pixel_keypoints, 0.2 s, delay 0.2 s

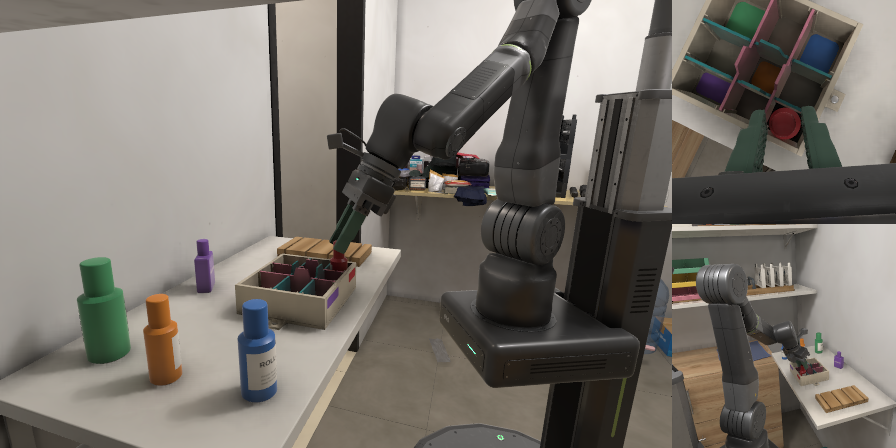R 6 30 660, -47 87 13, -18 -24 95, 28. Camera 284, 0 -97 -25

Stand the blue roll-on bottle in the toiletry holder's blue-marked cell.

R533394439502503422494488452
